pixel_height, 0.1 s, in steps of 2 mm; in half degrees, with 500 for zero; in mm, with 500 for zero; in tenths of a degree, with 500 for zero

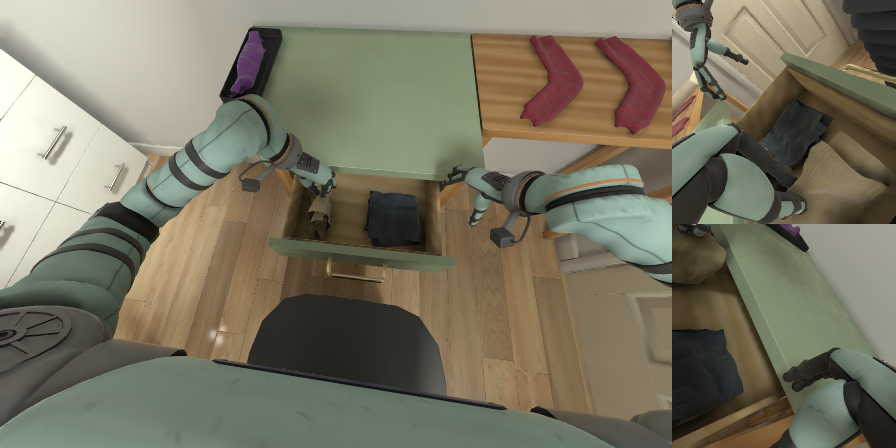R 234 419 195, 0 100 0, -36 0 93, 81, tips 13 -10 104, 18 88 105, 3 88 105. L -51 447 235, 0 100 0, -99 0 13, 1, tips 11 -31 105, 17 -44 106, 3 -44 106. Base. Camera 1203, -4 94 34, 100 4 0

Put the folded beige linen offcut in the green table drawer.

R459200392t500500500i500501500m500500500 L325194373500500500499t503483494i500509496m500506497 B500500500
